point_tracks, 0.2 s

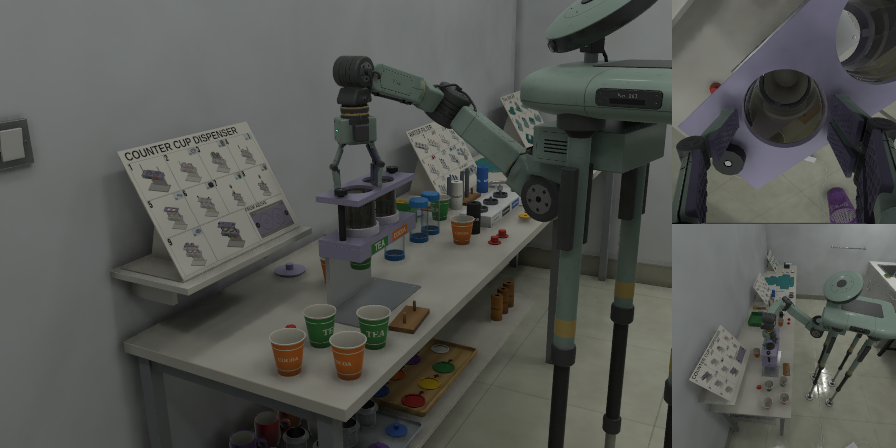R 47 -97 1539, 4 95 30, 95 -13 28, 81. Base. Camera 682, -4 -95 -29
0: (354.2, 128.1, 1.503)
1: (334.7, 183.0, 1.524)
2: (376.5, 178.2, 1.553)
base: (0.000, 0.000, 0.000)

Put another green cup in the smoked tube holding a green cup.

0: (354.3, 128.1, 1.503)
1: (334.0, 183.1, 1.524)
2: (377.3, 178.1, 1.553)
base: (0.000, 0.000, -0.001)
